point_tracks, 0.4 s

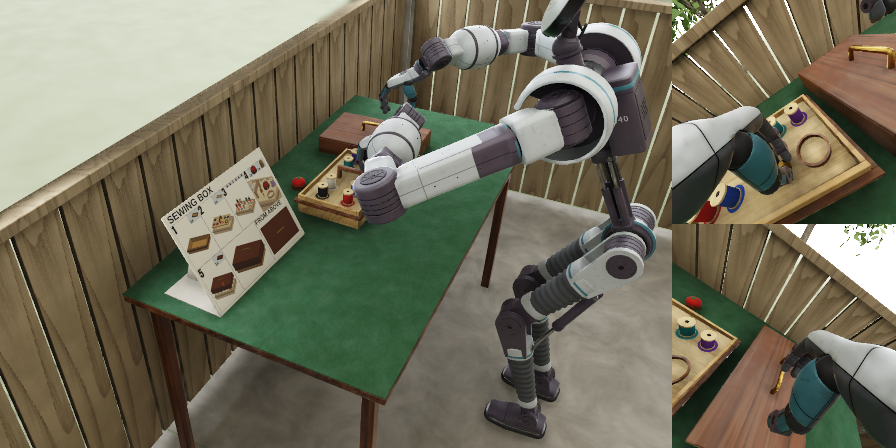R 222 -405 2256, 0 81 58, -88 -27 38, 71, tips 21 12 153, 30 104 154, 6 104 154. L 125 -180 2119, -1 81 58, 88 28 -37, 7, tips 21 -43 153, 30 -72 154, 5 -69 155. Base. Camera 1158, 1 -81 -58
0: (398.9, 77.9, 2.187)
1: (408.9, 112.3, 2.239)
2: (385.4, 107.2, 2.274)
3: (0.021, 0.012, 0.153)
4: (0.030, 0.104, 0.154)
5: (0.006, 0.104, 0.154)
10: (373.9, 137.5, 2.049)
11: (376.0, 170.4, 2.114)
12: (368.6, 168.4, 2.124)
13: (0.021, -0.043, 0.153)
14: (0.030, -0.072, 0.154)
15: (0.005, -0.069, 0.155)
base: (0.000, 0.000, 0.000)

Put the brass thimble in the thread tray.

0: (398.9, 77.9, 2.186)
1: (408.9, 112.3, 2.239)
2: (385.4, 107.1, 2.274)
10: (373.9, 137.9, 2.050)
11: (376.3, 170.9, 2.114)
12: (368.2, 168.7, 2.125)
13: (0.021, -0.042, 0.153)
14: (0.030, -0.073, 0.154)
15: (0.005, -0.070, 0.154)
